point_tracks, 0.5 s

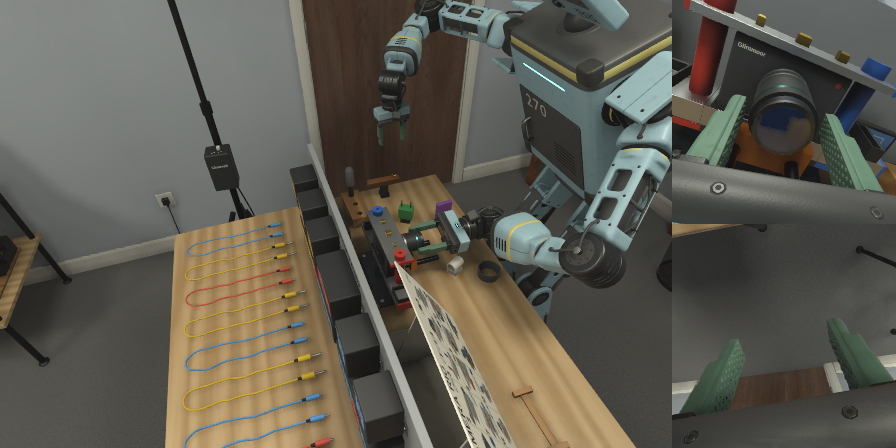R 194 -298 1495, 9 73 68, -95 27 -17, 69. L 218 42 1139, -97 22 -12, -25 -76 61, 61. Base. Camera 937, -9 -73 -68
0: (390.5, 106.1, 1.414)
1: (402.5, 134.5, 1.502)
2: (378.8, 140.7, 1.488)
10: (459.1, 228.9, 1.153)
11: (411.5, 227.3, 1.164)
12: (422.6, 251.1, 1.114)
base: (0.000, 0.000, 0.000)

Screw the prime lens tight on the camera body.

0: (390.5, 106.0, 1.413)
1: (402.5, 134.4, 1.502)
2: (378.8, 140.6, 1.487)
10: (459.1, 228.9, 1.154)
11: (416.3, 225.8, 1.119)
12: (417.6, 251.7, 1.159)
